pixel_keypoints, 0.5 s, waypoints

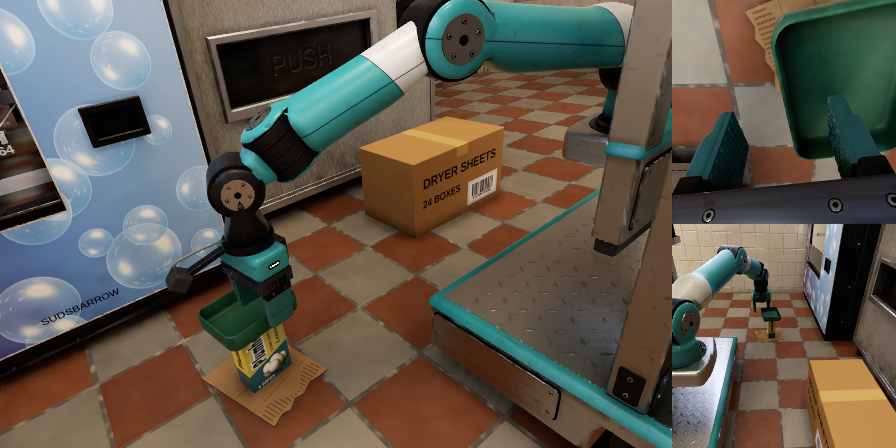R -104 115 615, 11 87 48, -71 -26 65, 64. Camera 564, -11 -87 -48

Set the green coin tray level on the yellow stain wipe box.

R428457366467601373427567385
